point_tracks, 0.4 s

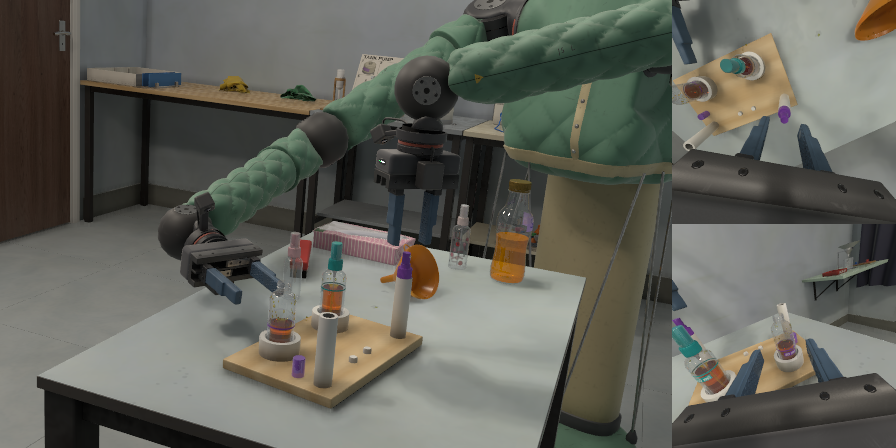R -112 93 1067, 61 38 -70, -78 9 -62, 60. L 105 17 1092, -9 96 25, 91 -2 41, 40. Base. Camera 449, 9 -96 -25
0: (212.5, 254.4, 1.151)
1: (278.5, 285.3, 1.092)
2: (230.4, 293.7, 1.042)
10: (418.4, 151.6, 1.062)
11: (427.1, 234.0, 1.104)
12: (390.1, 235.2, 1.080)
base: (0.000, 0.000, 0.000)

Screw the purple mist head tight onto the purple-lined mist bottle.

0: (215.2, 257.2, 1.146)
1: (281.6, 288.5, 1.087)
2: (233.5, 297.0, 1.037)
10: (417.4, 155.4, 1.065)
11: (426.1, 237.5, 1.107)
12: (389.2, 238.8, 1.082)
